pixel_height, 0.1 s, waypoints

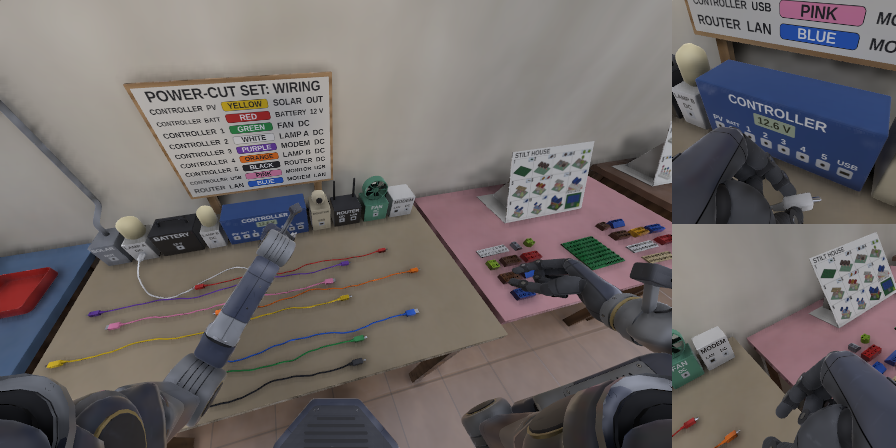R 381 411 247, -56 69 45, 63 1 78, 9, tips 15 29 124, 15 64 126, 6 43 74, -10 40 66, -22 39 59. L -157 563 487, 32 82 48, 84 0 -55, 1, tips 15 -35 124, 18 -57 126, 6 -45 63, -10 -43 56, -22 -42 51. Base. Head 0 46. Camera 673, 0 72 70, 100 0 0

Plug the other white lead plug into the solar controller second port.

R518275262500500500499t500500500i500498500m500500499r500500500l501500499 L275236110500473500499t502489496i500513495m500500500r500500500l501501501 B500500500 E502499
